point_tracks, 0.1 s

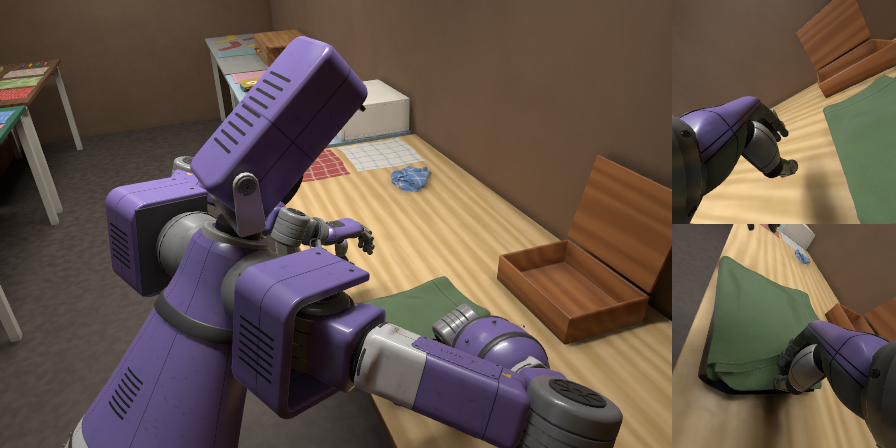R 214 291 1029, 5 87 49, 19 -49 85, 15, tips 15 32 124, 21 62 126, 4 62 125, -12 62 122. L 56 79 1252, 35 68 64, -72 64 -29, 40, tips 15 -19 124, 21 -75 125, 4 -75 125, -13 -75 121. Base. Camera 820, -5 -87 -49
0: (447.6, 323.7, 0.971)
1: (444.2, 378.1, 1.014)
2: (444.3, 365.0, 1.044)
3: (0.015, 0.032, 0.124)
4: (0.021, 0.062, 0.126)
5: (0.004, 0.062, 0.125)
6: (-0.012, 0.062, 0.122)
10: (341.3, 221.6, 1.175)
11: (349.4, 264.3, 1.244)
12: (367.2, 247.7, 1.261)
13: (0.015, -0.019, 0.124)
14: (0.021, -0.075, 0.125)
15: (0.004, -0.075, 0.125)
16: (-0.013, -0.075, 0.121)
base: (0.000, 0.000, 0.000)

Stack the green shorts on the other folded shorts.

0: (457.1, 321.6, 0.977)
1: (453.5, 375.7, 1.020)
2: (453.3, 362.7, 1.051)
3: (0.015, 0.032, 0.125)
5: (0.004, 0.062, 0.126)
6: (-0.012, 0.063, 0.122)
10: (341.2, 221.9, 1.175)
11: (349.3, 264.7, 1.244)
12: (367.2, 248.0, 1.261)
14: (0.021, -0.075, 0.126)
16: (-0.012, -0.076, 0.122)
